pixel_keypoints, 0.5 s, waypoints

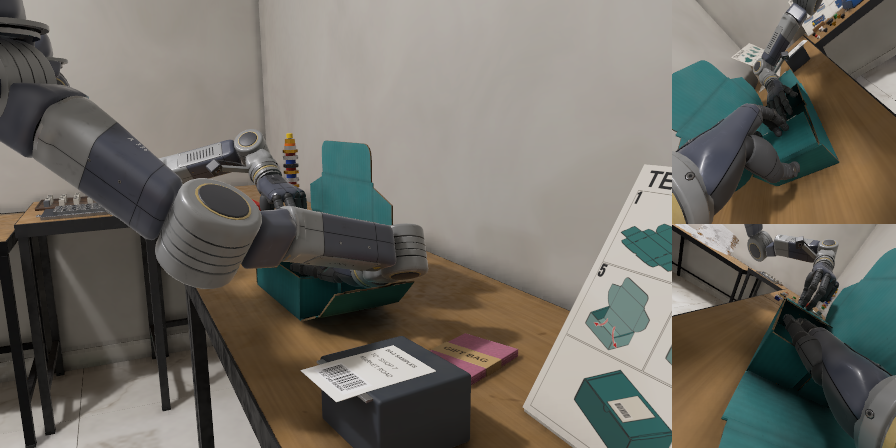R -25 144 981, -30 82 49, -38 -57 73, 29, tips 55 104 74, 26 143 97, 5 154 102, -18 145 97, -40 122 86. L -104 30 1126, 17 98 -5, -47 13 87, 52, tips 15 -13 125, 24 -82 125, 6 -79 125, -10 -40 66, -21 -39 59. Base. Camera 1095, -3 -98 -20

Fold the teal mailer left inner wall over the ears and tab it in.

R506552501489651499478618503t504498500i500500500r500499501l500500500 L440457502440545516455548510t500500500i500501500m499499501r500500500l501500500 B500500500
